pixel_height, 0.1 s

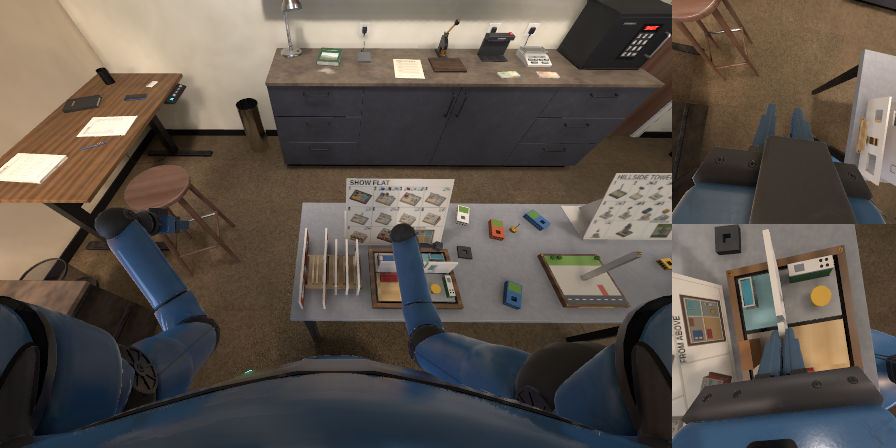R 311 837 389, 47 88 0, 0 0 -100, 7. L -501 649 434, 0 84 54, 100 0 -1, 24. Base. Head 0 56. Camera 951, 0 83 56, 100 0 0

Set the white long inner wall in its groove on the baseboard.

R418262113500500500493 B500500500
